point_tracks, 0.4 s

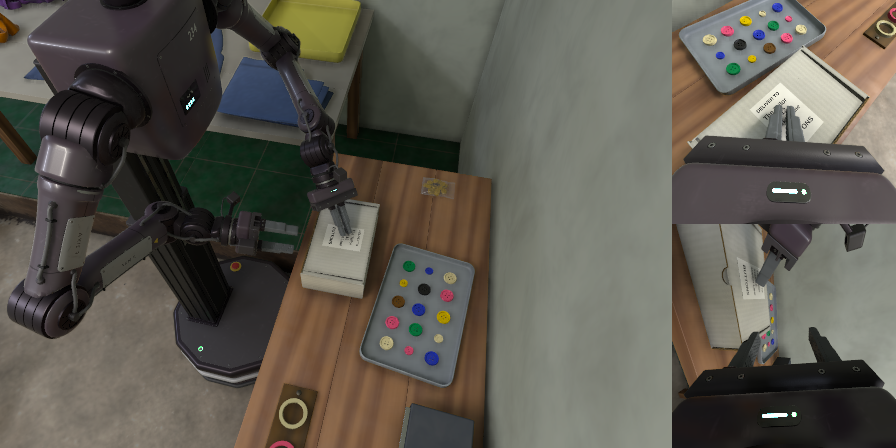R -104 37 1002, 98 15 15, 21 -56 -80, 70. L 22 15 1097, 33 92 21, -89 38 -27, 5. Base. Camera 997, 0 -58 -81
0: (236.8, 231.3, 0.984)
1: (287.2, 249.0, 1.038)
2: (292.1, 228.1, 0.966)
10: (328.1, 184.3, 1.072)
11: (339.4, 231.0, 1.094)
12: (348.3, 227.2, 1.101)
base: (0.000, 0.000, 0.000)

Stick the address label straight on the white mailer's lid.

0: (236.5, 231.0, 0.984)
1: (286.9, 248.7, 1.038)
2: (291.9, 227.9, 0.966)
10: (317.8, 182.5, 1.076)
11: (328.9, 229.3, 1.097)
12: (338.6, 225.2, 1.105)
